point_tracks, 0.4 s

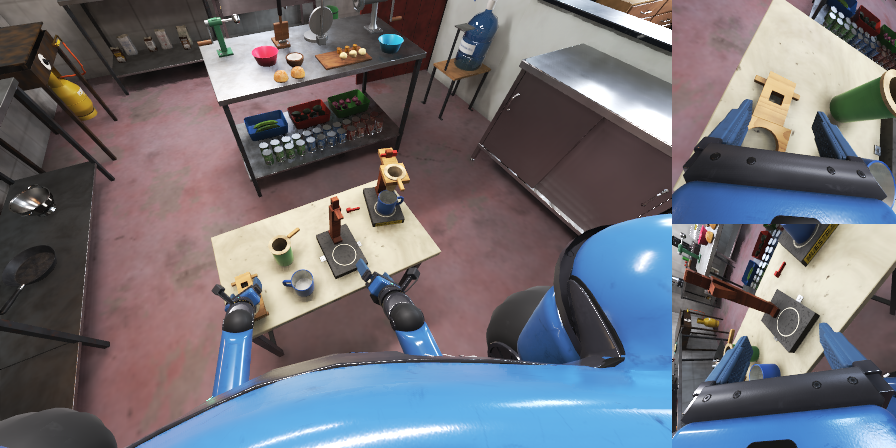R 116 148 802, -23 -34 91, 80 47 38, 94. L -311 227 879, -25 -16 95, 81 -58 12, 85. Base. Camera 943, 0 -54 -84
0: (387.6, 292.6, 0.693)
1: (358.0, 262.5, 0.781)
2: (384.9, 277.1, 0.824)
10: (241.4, 304.9, 0.764)
11: (257.6, 279.6, 0.885)
12: (231.9, 298.1, 0.872)
base: (0.000, 0.000, 0.000)

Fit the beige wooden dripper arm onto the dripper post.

10: (241.0, 305.4, 0.780)
11: (256.7, 281.0, 0.902)
12: (227.5, 294.0, 0.881)
